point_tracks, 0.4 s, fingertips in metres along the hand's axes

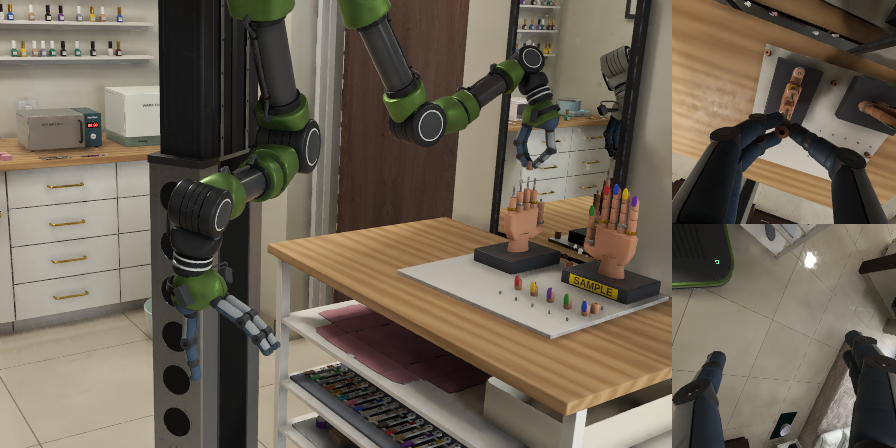R -161 203 1243, 43 90 5, 82 -36 -44, 126, tips 0 -75 146, 12 74 147, -12 74 147. L 479 -154 2000, -12 93 34, 73 32 -60, 4, tips 0 13 144, 12 -9 146, -12 -9 146. Base. Camera 637, 4 -96 -27
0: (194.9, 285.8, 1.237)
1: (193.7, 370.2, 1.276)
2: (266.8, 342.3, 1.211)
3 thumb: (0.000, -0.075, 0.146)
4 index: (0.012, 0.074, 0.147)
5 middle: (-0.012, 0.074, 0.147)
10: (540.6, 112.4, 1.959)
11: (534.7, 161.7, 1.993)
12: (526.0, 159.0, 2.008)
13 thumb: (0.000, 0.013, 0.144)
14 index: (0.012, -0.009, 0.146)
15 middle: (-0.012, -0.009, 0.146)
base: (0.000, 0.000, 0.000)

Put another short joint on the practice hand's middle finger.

0: (195.0, 285.7, 1.237)
1: (193.8, 370.1, 1.276)
2: (266.9, 342.2, 1.211)
10: (539.4, 123.6, 1.968)
11: (532.7, 172.2, 2.003)
12: (525.6, 169.9, 2.015)
13 thumb: (0.000, -0.001, 0.138)
14 index: (0.012, 0.003, 0.140)
15 middle: (-0.012, 0.003, 0.141)
